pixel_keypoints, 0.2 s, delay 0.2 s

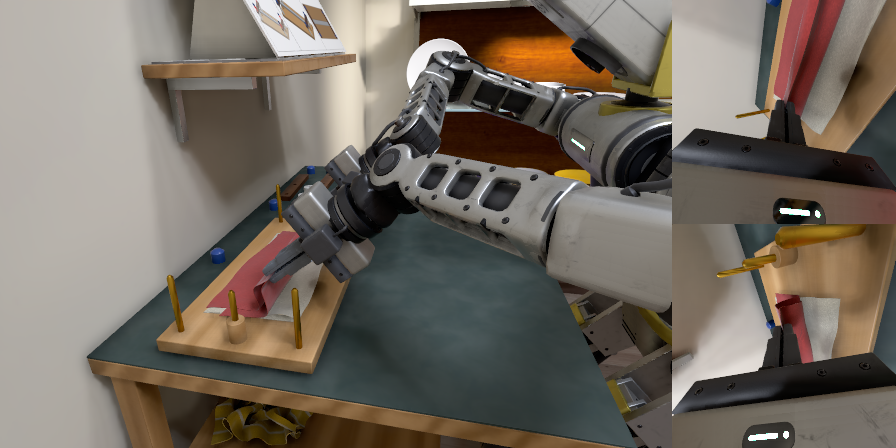R -33 -18 717, -74 53 42, 63 76 17, 2. L -79 60 540, -74 53 42, 63 76 17, 2. Base. Camera 342, -3 -92 -39

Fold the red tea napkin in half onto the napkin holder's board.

R542437503486492505493502503 L519513505456592504447578506
